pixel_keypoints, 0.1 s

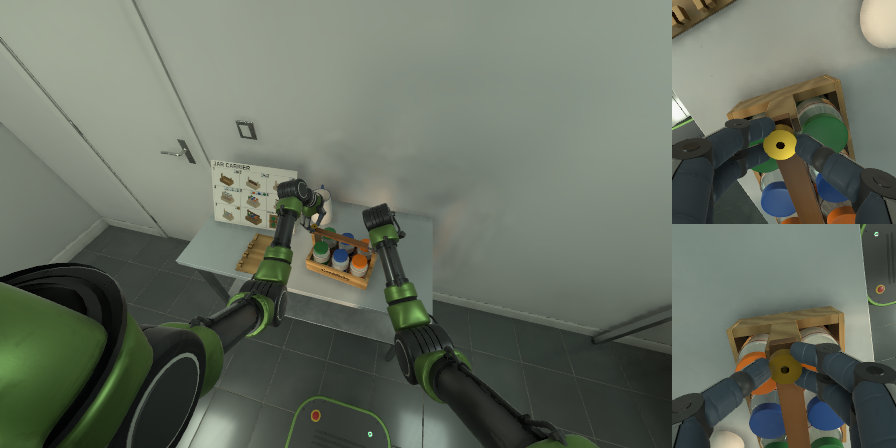R 150 81 907, 0 65 76, -43 69 -59, 14, tips 0 -17 143, 12 13 145, -12 14 146. L -85 7 971, 0 65 76, 71 -54 46, 15, tips 0 15 143, 12 -15 146, -12 -17 145. Base. Head 15 49. Camera 935, 0 -65 -76

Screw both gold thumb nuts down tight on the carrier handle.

R544500499541528494539534503t500526486i500477490m500475488 L476469499480499496476503503t500474486i500523489m500522490 B500500500 E500500
